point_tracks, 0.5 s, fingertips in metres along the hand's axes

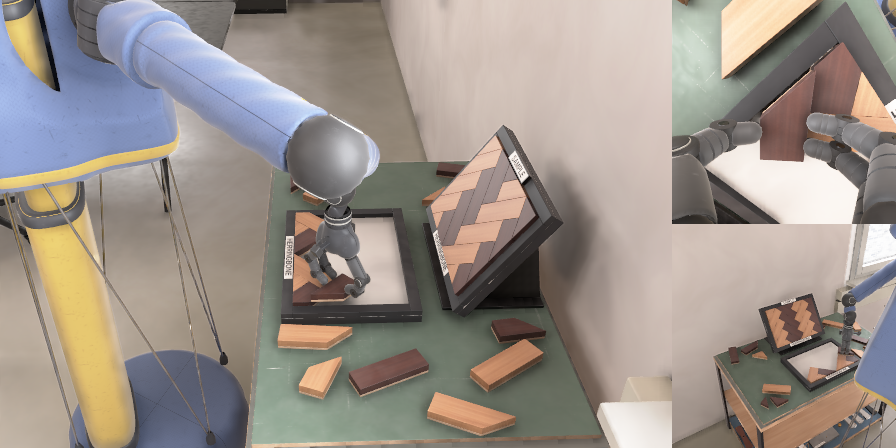R 6 145 1613, 1 83 55, -73 -37 57, 45, tips 0 -35 159, 15 33 160, -15 33 160. Base. Camera 1094, 0 -83 -55
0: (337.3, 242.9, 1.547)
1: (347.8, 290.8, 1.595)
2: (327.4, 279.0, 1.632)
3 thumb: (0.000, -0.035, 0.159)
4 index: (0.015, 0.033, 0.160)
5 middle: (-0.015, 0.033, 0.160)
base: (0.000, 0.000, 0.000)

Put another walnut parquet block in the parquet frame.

0: (336.4, 247.7, 1.554)
1: (344.6, 293.9, 1.606)
2: (328.8, 284.7, 1.635)
3 thumb: (0.000, -0.024, 0.154)
4 index: (0.015, 0.024, 0.157)
5 middle: (-0.015, 0.024, 0.157)
